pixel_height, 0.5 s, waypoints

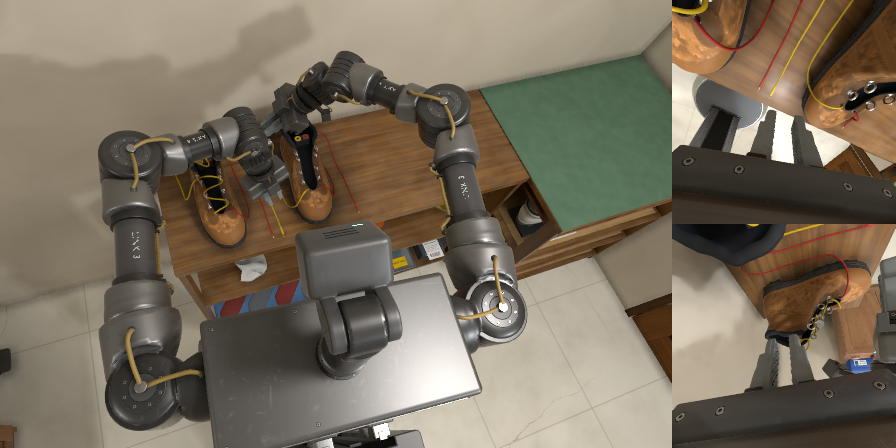R -80 935 704, -64 77 -7, 27 15 -95, 14. L -57 1039 561, 21 98 -3, 77 -15 62, 20. Base. Camera 1196, 9 90 43, 99 -10 0

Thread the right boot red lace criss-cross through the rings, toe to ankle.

R244128255500497499500 L267215101505527518500
